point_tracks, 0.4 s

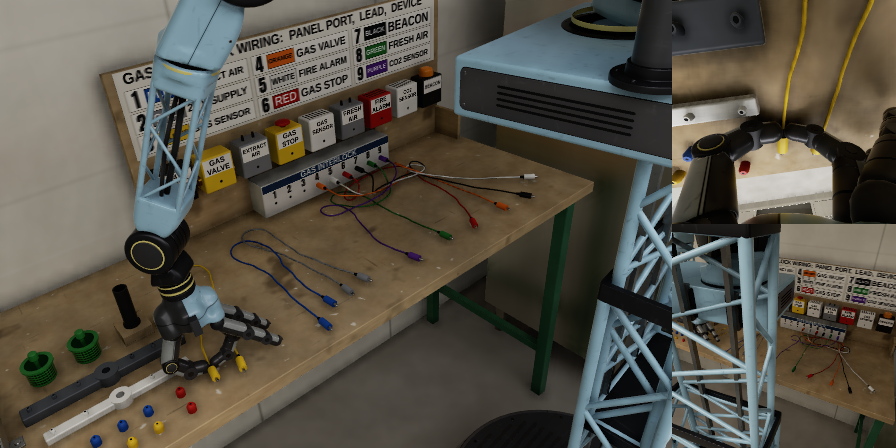R -231 264 1041, 20 85 49, 86 -39 33, 1, tips 0 -14 158, 30 124 157, 0 11 161, -30 125 157. Base. Camera 757, -9 -85 -53
0: (188.8, 315.6, 0.982)
1: (204.4, 368.4, 1.037)
2: (215.1, 363.0, 1.044)
3: (0.000, -0.014, 0.158)
4: (0.030, 0.124, 0.157)
5: (0.000, 0.011, 0.161)
6: (-0.030, 0.125, 0.157)
base: (0.000, 0.000, 0.000)

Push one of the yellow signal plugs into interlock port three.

0: (188.9, 315.8, 0.983)
1: (204.7, 368.5, 1.038)
2: (215.0, 363.3, 1.044)
3: (0.000, -0.011, 0.156)
4: (0.030, 0.118, 0.162)
5: (0.000, 0.004, 0.158)
6: (-0.030, 0.121, 0.161)
